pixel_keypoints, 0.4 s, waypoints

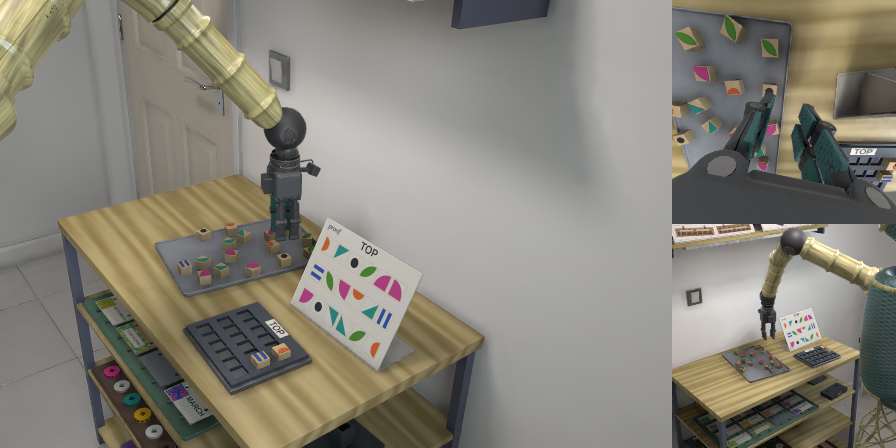R -113 8 1465, -4 88 47, 31 46 -83, 34. Base. Camera 825, 4 -88 -47

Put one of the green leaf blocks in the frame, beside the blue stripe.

R468435542461499538473514543
